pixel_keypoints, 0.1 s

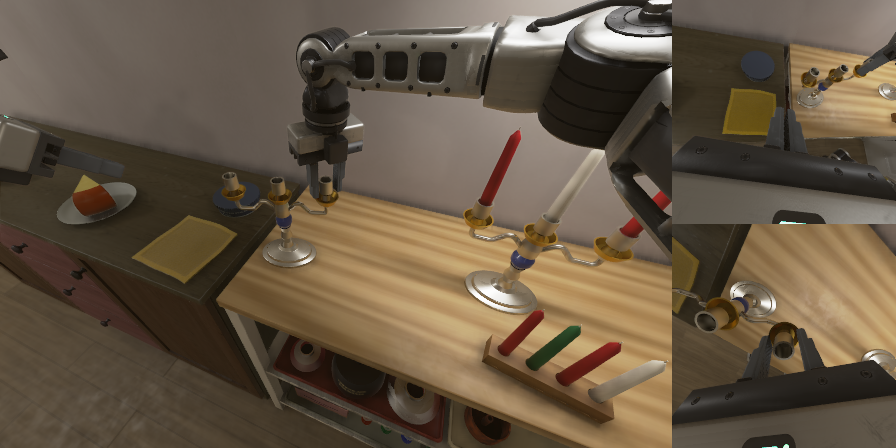R -19 -68 504, -3 70 71, 89 -30 33, 36. L -329 -81 400, 41 13 90, 84 32 -43, 3. Base. Head -5 43. Camera 484, 0 -74 -68

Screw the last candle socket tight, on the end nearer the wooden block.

R488348509479445513499442486 L201423624314456576306448583 B500500500
